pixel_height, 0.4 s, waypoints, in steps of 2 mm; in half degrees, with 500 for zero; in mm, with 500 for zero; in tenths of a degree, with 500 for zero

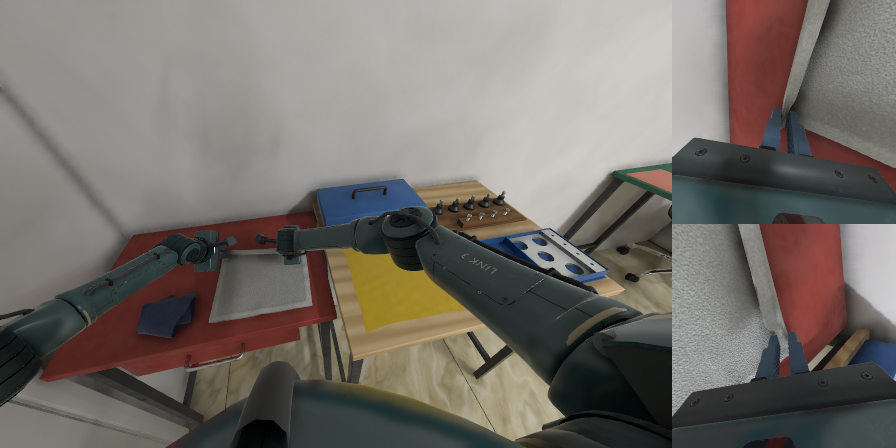R -141 554 523, -14 76 63, -8 -64 76, 13. L -363 551 498, 0 77 64, 8 64 -77, 10. Base. Camera 1380, 0 65 76, 100 0 0

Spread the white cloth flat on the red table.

R293242425489497493523 L220247427488490501526 B500500500
